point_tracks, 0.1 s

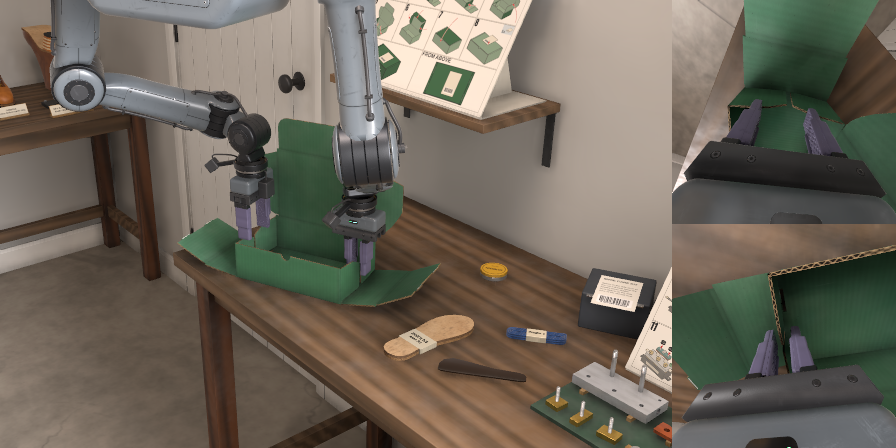R 45 85 1731, 0 91 41, -88 -20 43, 21. L -173 7 1819, 1 91 42, 47 -38 80, 60. Base. Camera 850, 0 -91 -42
0: (358.2, 210.4, 1.681)
1: (366.7, 267.2, 1.722)
2: (348.5, 262.8, 1.740)
10: (250.5, 173.4, 1.768)
11: (263.4, 219.1, 1.851)
12: (242.7, 233.4, 1.787)
base: (0.000, 0.000, 0.000)

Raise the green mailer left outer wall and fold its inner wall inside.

0: (358.1, 212.2, 1.683)
1: (362.0, 267.7, 1.729)
2: (353.1, 265.5, 1.737)
10: (250.6, 176.0, 1.772)
11: (263.6, 221.2, 1.855)
12: (243.1, 235.8, 1.791)
